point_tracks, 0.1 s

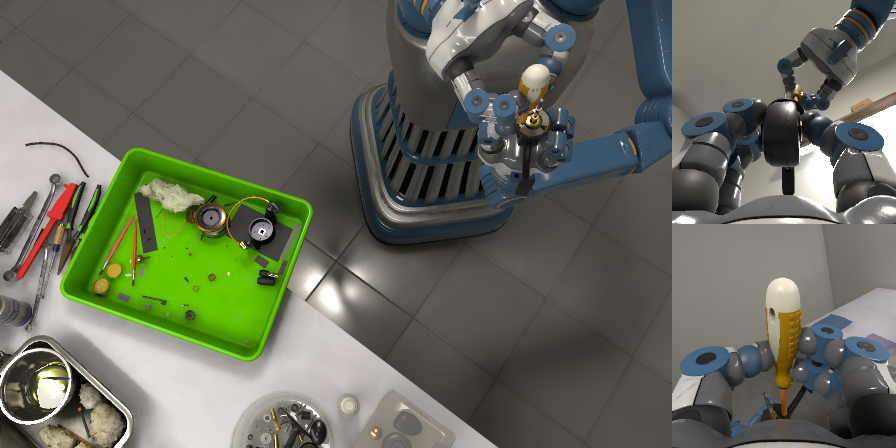R 184 -126 501, 57 80 -19, -77 60 22, 12, tips 0 -18 107, 15 18 109, -15 16 109. L 237 -116 645, -17 -22 -96, -97 -14 20, 23, tips 0 23 115, 15 -22 117, -15 -22 117. Camera 901, 0 -31 -95
0: (451.1, 0.2, 0.523)
1: (542.8, 79.7, 0.497)
2: (514.5, 101.7, 0.504)
3: (0.000, -0.018, 0.107)
4: (0.015, 0.018, 0.109)
5: (-0.015, 0.016, 0.109)
10: (513.0, 161.5, 0.760)
11: (510.2, 126.9, 0.649)
12: (546.4, 130.4, 0.640)
13: (0.000, 0.023, 0.115)
14: (0.015, -0.022, 0.117)
15: (-0.015, -0.022, 0.117)

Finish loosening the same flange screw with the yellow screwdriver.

0: (454.7, -1.3, 0.519)
1: (542.0, 83.8, 0.498)
2: (524.2, 97.6, 0.502)
3: (0.000, -0.008, 0.100)
4: (0.015, 0.007, 0.103)
5: (-0.015, 0.009, 0.104)
10: (513.2, 161.2, 0.759)
11: (516.9, 126.9, 0.646)
12: (540.2, 129.2, 0.641)
13: (0.000, 0.007, 0.106)
14: (0.007, -0.009, 0.110)
15: (-0.005, -0.010, 0.111)
